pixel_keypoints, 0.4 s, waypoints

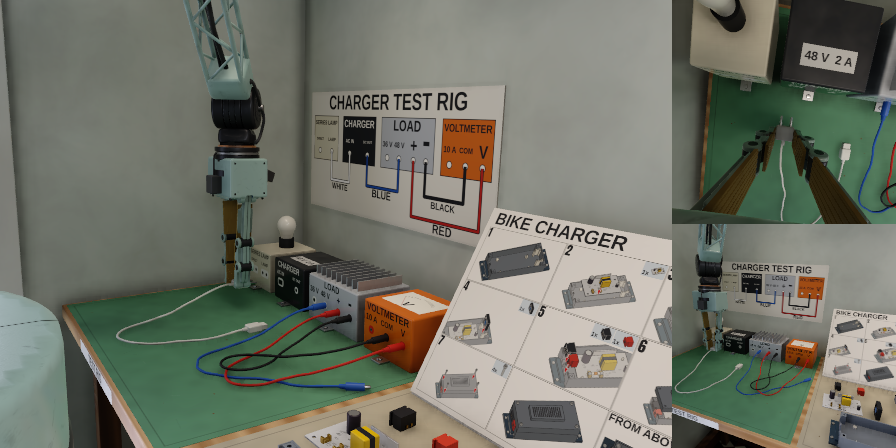R -205 103 1243, -2 99 15, 55 14 -82, 33. Camera 398, 2 -98 -18

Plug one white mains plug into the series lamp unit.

R405480557402557555410564563
